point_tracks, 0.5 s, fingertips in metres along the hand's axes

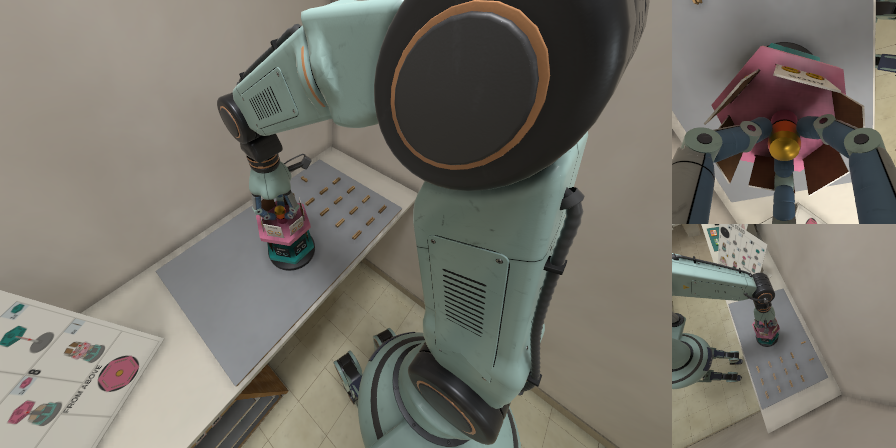R -143 -32 572, 0 59 81, 7 80 -59, 26, tips 0 -20 147, 19 10 147, -18 11 147. Base. Camera 1498, 0 -59 -81
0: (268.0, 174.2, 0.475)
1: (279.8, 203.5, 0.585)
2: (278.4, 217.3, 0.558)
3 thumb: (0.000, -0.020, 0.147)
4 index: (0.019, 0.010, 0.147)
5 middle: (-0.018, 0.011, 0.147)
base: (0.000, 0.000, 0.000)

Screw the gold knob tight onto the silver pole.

0: (268.0, 174.5, 0.475)
1: (284.4, 208.4, 0.576)
2: (273.9, 212.6, 0.568)
3 thumb: (0.000, -0.013, 0.143)
4 index: (0.006, 0.004, 0.141)
5 middle: (-0.005, 0.003, 0.141)
